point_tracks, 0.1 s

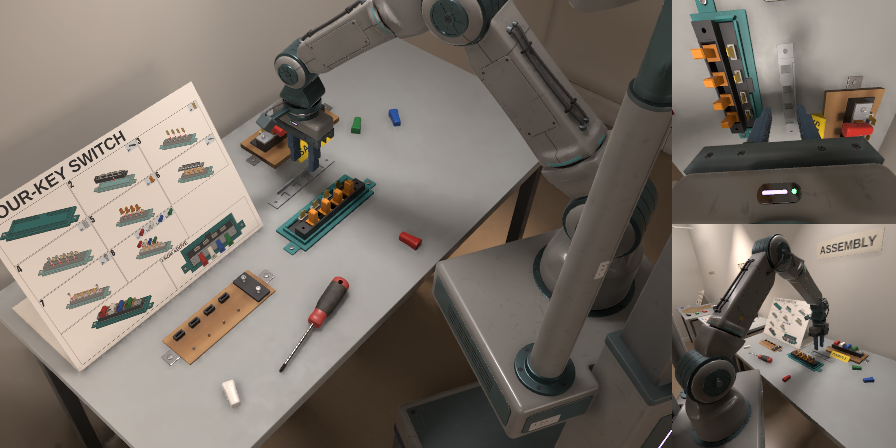R -60 -125 1464, 0 67 74, -77 -47 43, 36. Base. Camera 1076, 1 -67 -75
0: (301.5, 109.5, 1.375)
1: (314.7, 164.5, 1.452)
2: (293.0, 151.9, 1.476)
base: (0.000, 0.000, 0.000)

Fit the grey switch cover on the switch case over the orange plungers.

0: (298.7, 113.5, 1.388)
1: (311.3, 167.8, 1.466)
2: (289.7, 155.1, 1.489)
